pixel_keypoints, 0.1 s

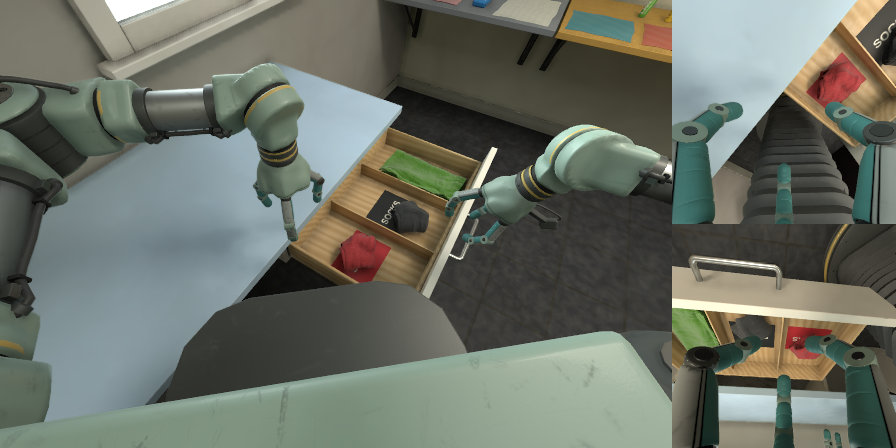R 285 -6 589, -30 37 88, -82 37 -44, 57, tips 0 -38 146, 31 18 147, -31 18 147. L -90 -28 551, 0 55 83, 81 -49 33, 103, tips 0 60 147, 51 -30 147, -52 -30 147. Base. Head -8 56. Camera 1367, 0 -56 -83

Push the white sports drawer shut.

R697516507646528498632542507t500512500i492496500m509495500 L401412454445458462393500462t500500500i499501500m501500500 B500500500 E499500
